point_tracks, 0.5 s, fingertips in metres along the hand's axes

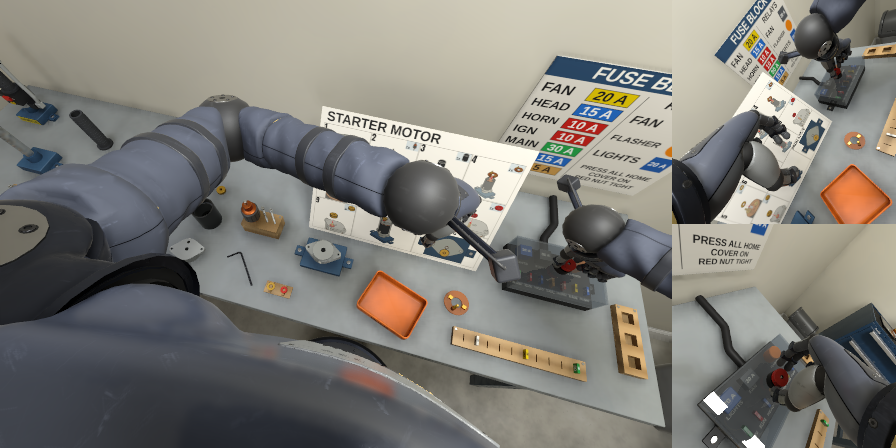R 491 82 643, 0 46 89, 100 -2 1, 32, tips 15 23 124, 24 70 125, 7 70 126, -10 40 66, -21 39 59. L 173 10 505, 0 45 89, -75 59 -30, 44, tips 15 -17 124, 24 -77 125, 6 -77 125, -10 -40 66, -22 -39 60. Base. Head 23 63. Camera 709, 0 -45 -89
0: (615.5, 238.1, 0.536)
1: (556.7, 262.3, 0.642)
2: (581.5, 261.8, 0.643)
3 thumb: (0.015, 0.023, 0.124)
4 index: (0.024, 0.070, 0.125)
5 middle: (0.007, 0.070, 0.126)
6 ring: (-0.010, 0.040, 0.066)
7 little: (-0.021, 0.039, 0.059)
10: (467.6, 189.2, 0.398)
11: (426.8, 241.2, 0.496)
12: (452.1, 217.9, 0.515)
13 thumb: (0.015, -0.017, 0.124)
14 index: (0.024, -0.077, 0.125)
15 middle: (0.006, -0.077, 0.125)
16 ring: (-0.010, -0.040, 0.066)
17 little: (-0.022, -0.039, 0.060)
base: (0.000, 0.000, 0.000)
head: (0.398, 1.099)

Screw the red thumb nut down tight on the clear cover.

0: (615.7, 238.4, 0.535)
1: (562.0, 269.5, 0.634)
2: (576.2, 254.9, 0.649)
3 thumb: (0.014, 0.023, 0.125)
5 middle: (0.006, 0.070, 0.126)
10: (467.9, 189.5, 0.398)
11: (427.1, 241.5, 0.495)
12: (452.3, 218.2, 0.514)
13 thumb: (0.015, -0.018, 0.124)
17 little: (-0.021, -0.040, 0.059)
head: (0.397, 1.099)
